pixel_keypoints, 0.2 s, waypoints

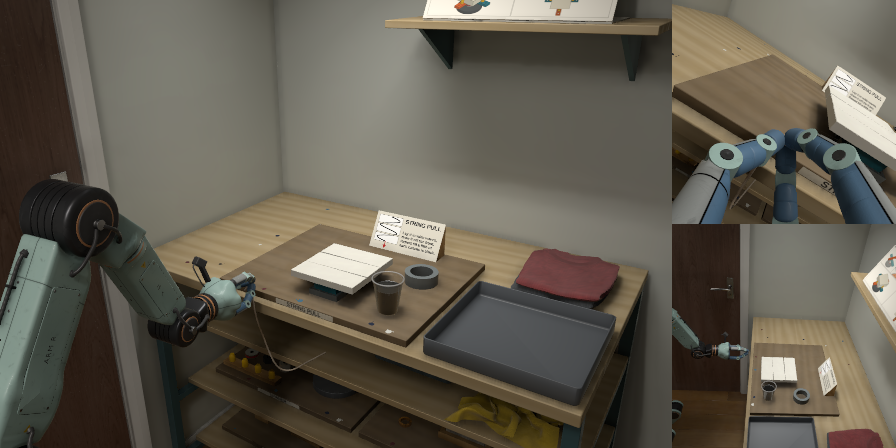R -200 136 1365, 42 -22 88, 91 14 -40, 1, tips 0 -8 149, 8 4 149, -6 5 148. Base. Camera 1489, -2 -93 -37

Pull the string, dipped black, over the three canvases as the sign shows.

R385573501413550500418551502t500509496i488493493m510492494 B500500500
